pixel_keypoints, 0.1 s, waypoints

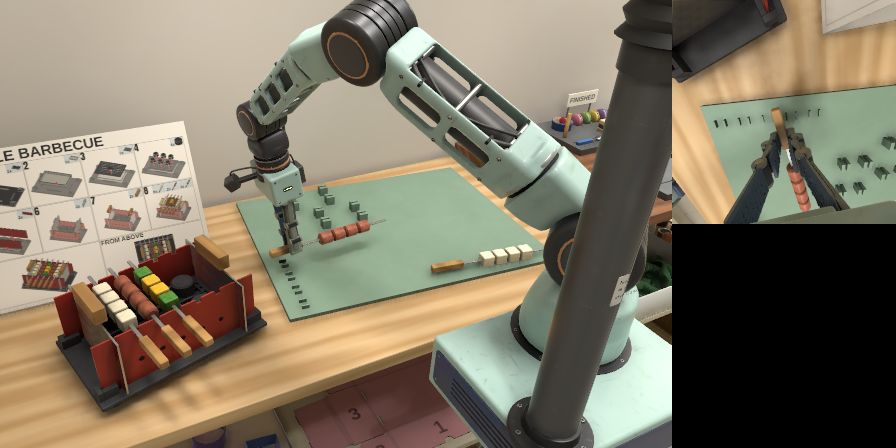R -89 35 1194, 14 79 59, -50 -46 73, 13. Base. Camera 1575, 1 -85 -53

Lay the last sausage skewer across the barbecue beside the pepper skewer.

R435446455450525465444518456 B500500500
